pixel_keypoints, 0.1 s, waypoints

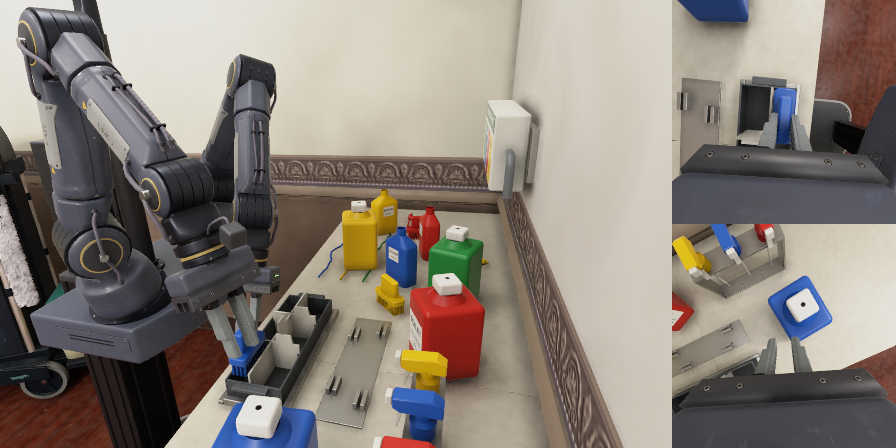R -128 161 557, 34 93 11, -60 31 -74, 20. L -174 201 801, -6 100 3, -96 -7 27, 17. Base. Camera 593, -4 -93 -35

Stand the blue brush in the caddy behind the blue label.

R371553499416664500394687499 L415566504407656501416658507 B500500500
